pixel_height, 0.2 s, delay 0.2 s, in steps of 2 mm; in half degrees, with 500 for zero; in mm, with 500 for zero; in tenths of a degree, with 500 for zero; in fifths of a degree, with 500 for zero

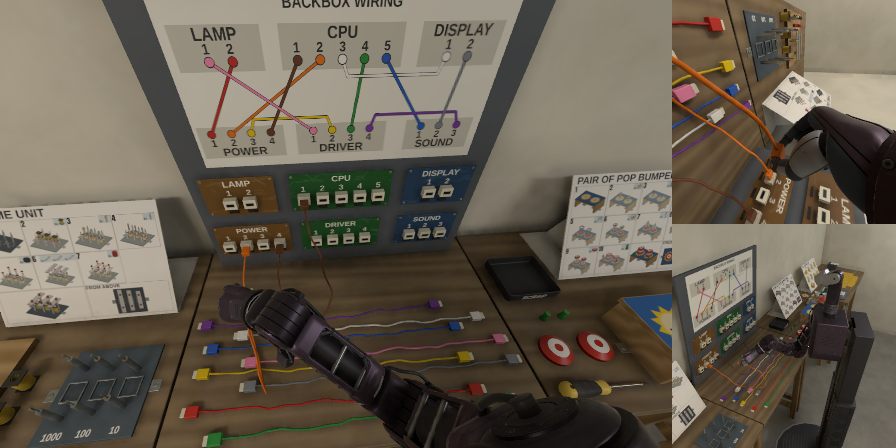R -182 494 298, -7 69 72, -100 0 -9, 7, tips 12 25 104, 13 53 104, 5 38 53, -8 36 47, -18 36 42. Base. Head -23 43. Camera 1526, 0 68 73, 100 0 0

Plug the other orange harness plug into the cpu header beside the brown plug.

R268286528498499501493t502511497i501491497m500500500r500500501l500500500 B500500500
